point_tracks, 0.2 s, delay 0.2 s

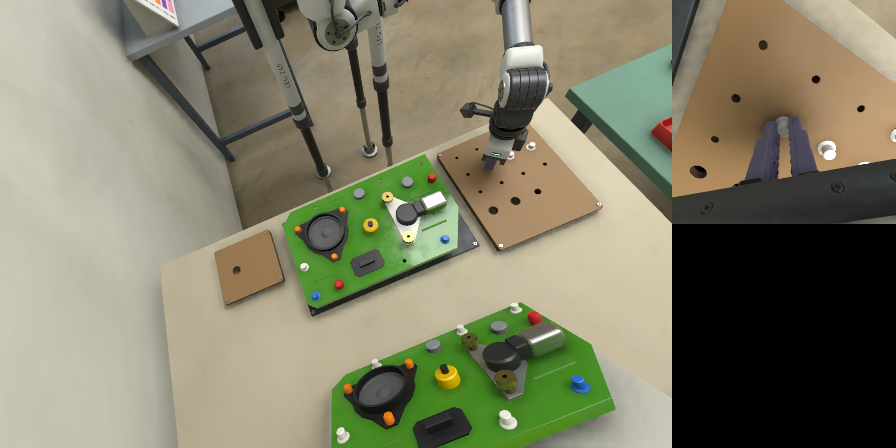R 375 -151 748, 20 39 90, 41 -86 29, 12. Base. Camera 705, -20 -39 -90
0: (504.2, 127.6, 0.640)
1: (487.9, 166.1, 0.744)
2: (491.4, 155.6, 0.753)
base: (0.000, 0.000, 0.000)

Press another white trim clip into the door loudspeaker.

0: (505.9, 121.0, 0.623)
1: (489.6, 159.4, 0.728)
2: (491.9, 152.6, 0.734)
